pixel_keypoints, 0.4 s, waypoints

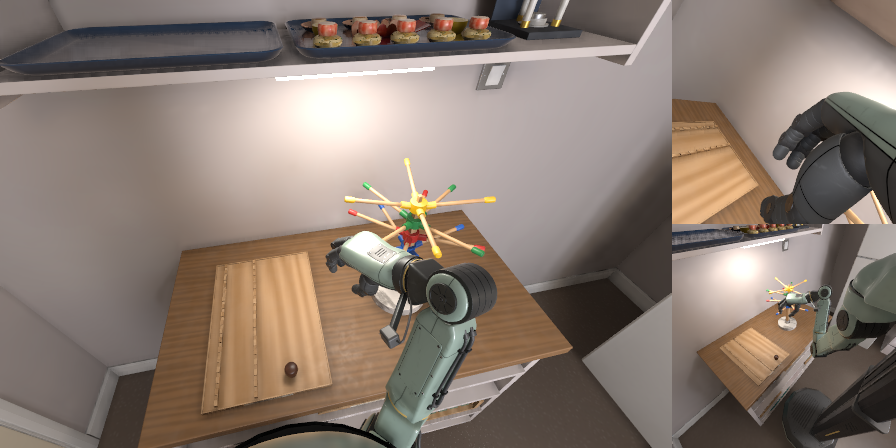R 24 108 614, -23 44 87, -62 -75 22, 43, tips 19 25 149, 31 87 150, 8 88 150, -14 49 79. Base. Head -11 43. Camera 821, 0 -73 -68

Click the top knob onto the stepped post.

R507587630488644558475611569t500500500i500500500m500499500r500500500
